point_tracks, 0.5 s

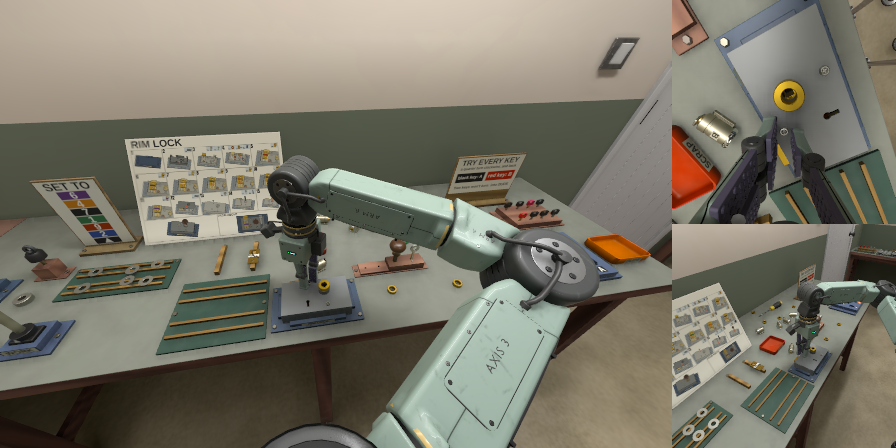R -68 124 549, 0 79 61, -31 58 -75, 14. Base. Camera 490, 0 -79 -61
0: (300.5, 237.9, 0.475)
1: (307.8, 272.2, 0.561)
2: (301.9, 283.3, 0.536)
base: (0.000, 0.000, 0.000)

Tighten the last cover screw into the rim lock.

0: (301.0, 240.2, 0.469)
1: (300.3, 276.3, 0.551)
2: (311.2, 283.6, 0.535)
